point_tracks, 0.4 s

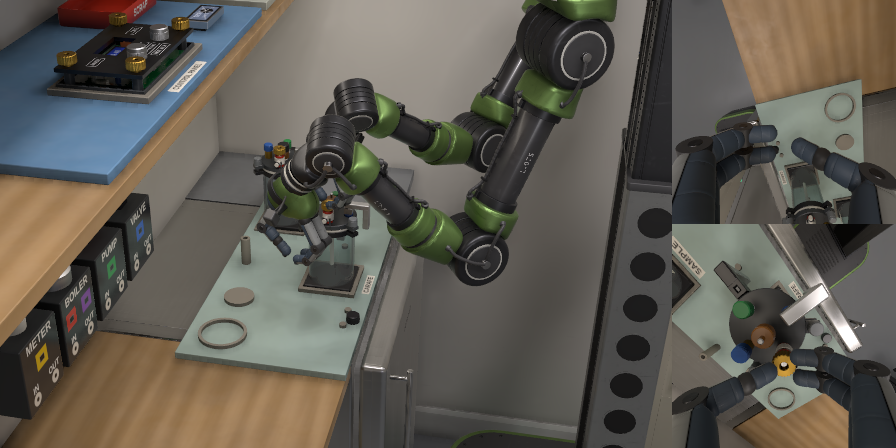R -15 -39 1926, 0 87 49, 72 34 -61, 13, tips 0 -15 128, 12 14 131, -12 15 131. L -71 57 1681, -1 87 49, -86 -26 45, 13, tips 0 16 129, 12 -15 131, -12 -15 130. Base. Camera 1117, 0 -87 -49
0: (326.9, 146.1, 1.867)
1: (321.2, 200.1, 1.936)
2: (333.3, 205.7, 1.916)
3: (0.000, -0.015, 0.128)
4: (0.012, 0.014, 0.131)
5: (-0.012, 0.015, 0.131)
10: (291.9, 193.8, 1.622)
11: (284.5, 254.4, 1.689)
12: (301.2, 259.9, 1.674)
13: (0.000, 0.016, 0.129)
14: (0.012, -0.015, 0.131)
15: (-0.012, -0.015, 0.130)
base: (0.000, 0.000, 0.000)

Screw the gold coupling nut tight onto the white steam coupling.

0: (327.5, 146.2, 1.868)
1: (317.4, 204.0, 1.923)
2: (337.7, 202.2, 1.929)
3: (0.000, -0.019, 0.129)
4: (0.012, 0.018, 0.131)
5: (-0.012, 0.019, 0.131)
10: (292.4, 193.3, 1.622)
11: (284.9, 254.0, 1.689)
12: (301.7, 259.5, 1.674)
13: (0.000, 0.015, 0.129)
14: (0.012, -0.015, 0.130)
15: (-0.012, -0.014, 0.130)
